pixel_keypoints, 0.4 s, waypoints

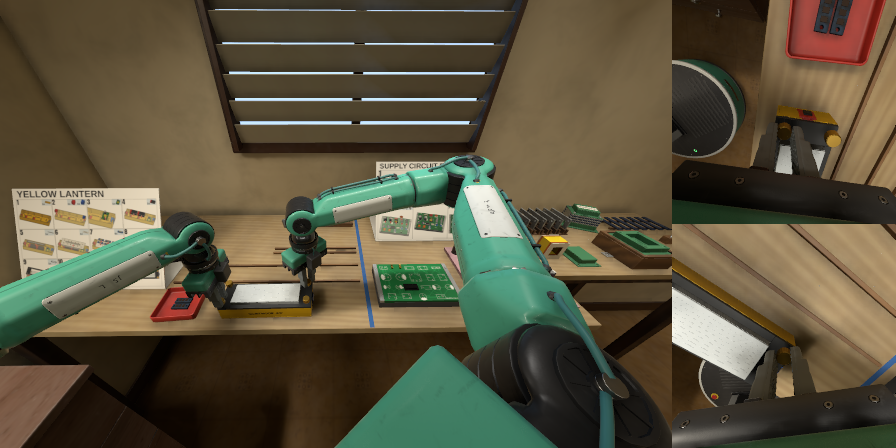R -78 154 622, 0 83 56, 69 -41 60, 17. L -294 189 569, 1 83 56, -2 -56 83, 17. Base. Camera 548, 0 -83 -56

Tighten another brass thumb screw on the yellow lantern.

R468532501462583513480580489 L368558500393600504374620496 B500500500
